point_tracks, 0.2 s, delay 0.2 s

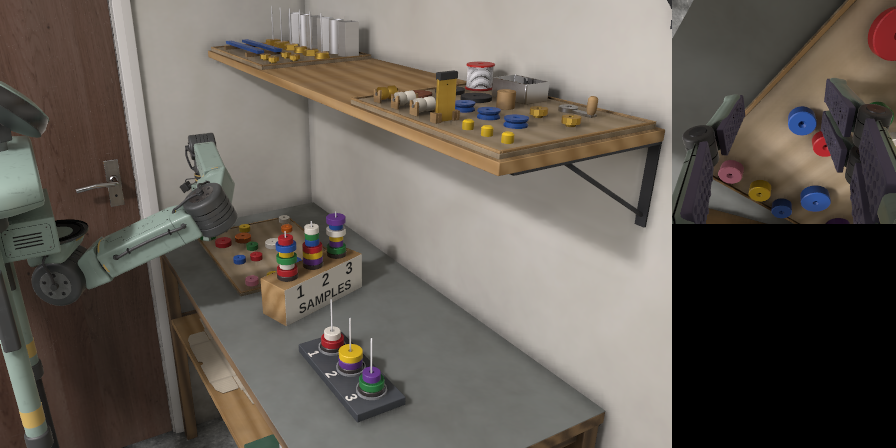R -348 18 1790, 5 93 37, 35 -36 86, 60. Base. Camera 822, -2 -92 -39
0: (207.3, 189.4, 1.746)
1: (205.1, 234.8, 1.755)
2: (219.8, 224.3, 1.824)
base: (0.000, 0.000, 0.000)

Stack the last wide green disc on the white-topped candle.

0: (202.7, 183.4, 1.861)
1: (200.1, 225.9, 1.873)
2: (214.1, 216.1, 1.942)
